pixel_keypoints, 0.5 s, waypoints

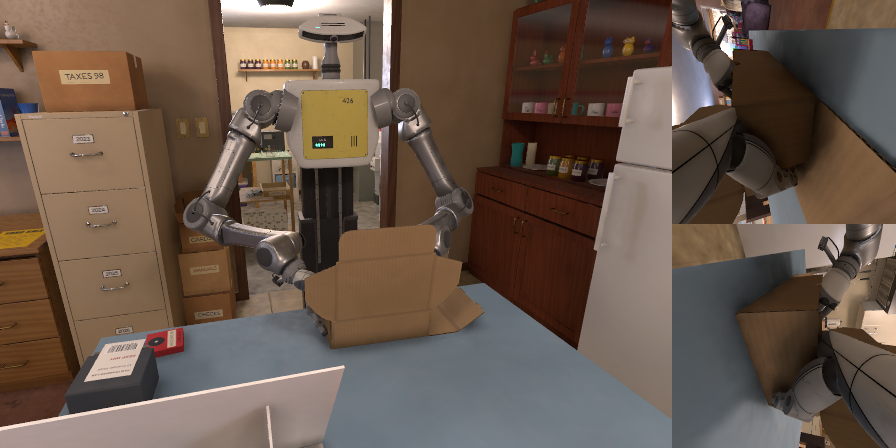R -14 244 909, 18 86 -47, 98 -10 20, 5, tips 17 39 134, 23 60 134, 7 60 134, -12 60 130. L 206 233 961, 20 84 -51, 97 -11 20, 1, tips 16 -35 135, 24 -51 134, 4 -53 134, -12 -53 131. Base. Camera 542, -2 -95 -31

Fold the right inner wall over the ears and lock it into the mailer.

R485595508490666504497664503t502518493i500497499m500499499r500500500 L569579504590642503575645500t499505499i502480502m501487501r500491499 B500500500
